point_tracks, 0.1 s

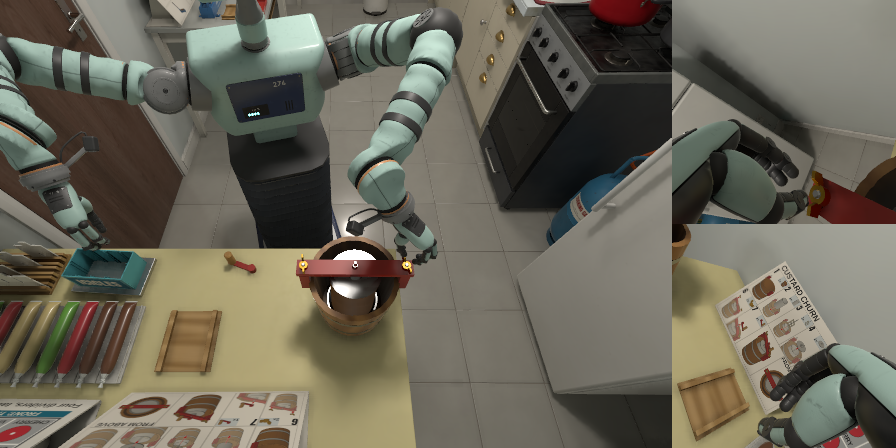R -447 21 606, 2 53 84, 42 76 -49, 17, tips 13 25 104, 18 54 105, 4 54 105. L 147 63 630, 2 53 85, -89 -39 26, 14, tips 13 -27 104, 18 -52 105, 4 -55 105. Base. Camera 1608, -2 -54 -84
0: (51.7, 195.5, 0.505)
1: (100.0, 226.4, 0.615)
2: (101.0, 241.4, 0.597)
3: (0.013, 0.025, 0.104)
4: (0.018, 0.054, 0.105)
5: (0.004, 0.054, 0.105)
10: (422.4, 222.4, 0.528)
11: (401.2, 251.3, 0.634)
12: (417.3, 258.3, 0.626)
13: (0.013, -0.027, 0.104)
14: (0.018, -0.052, 0.105)
15: (0.004, -0.055, 0.105)
base: (0.000, 0.000, 0.000)

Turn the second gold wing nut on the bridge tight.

0: (51.7, 195.5, 0.505)
1: (100.0, 226.3, 0.615)
2: (101.0, 241.5, 0.597)
4: (0.018, 0.054, 0.106)
5: (0.003, 0.053, 0.105)
10: (422.6, 222.7, 0.528)
11: (400.5, 251.1, 0.635)
12: (418.2, 258.8, 0.625)
13: (0.013, -0.024, 0.105)
14: (0.018, -0.054, 0.105)
